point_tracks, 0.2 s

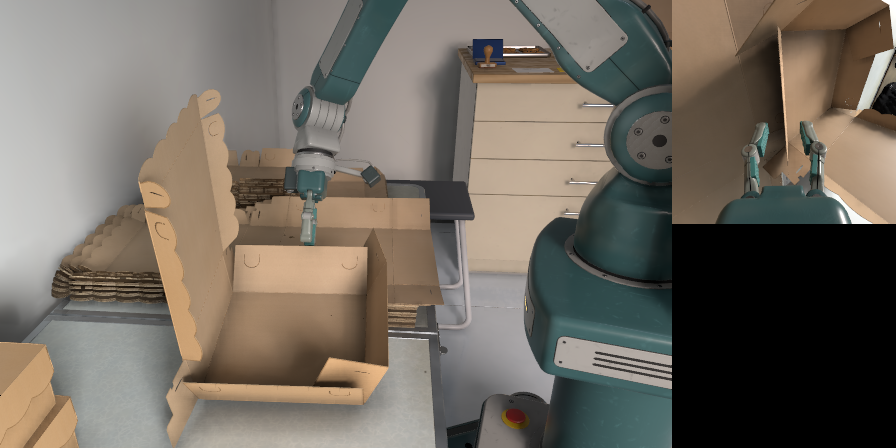R -43 20 869, -7 98 -16, -7 -16 -98, 35. Base. Camera 499, -2 -90 -43
0: (313.4, 160.4, 0.888)
1: (309.2, 238.8, 0.896)
2: (304.9, 233.8, 0.842)
base: (0.000, 0.000, 0.000)

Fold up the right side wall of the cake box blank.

0: (313.5, 172.3, 0.882)
1: (309.2, 251.0, 0.892)
2: (305.2, 247.1, 0.837)
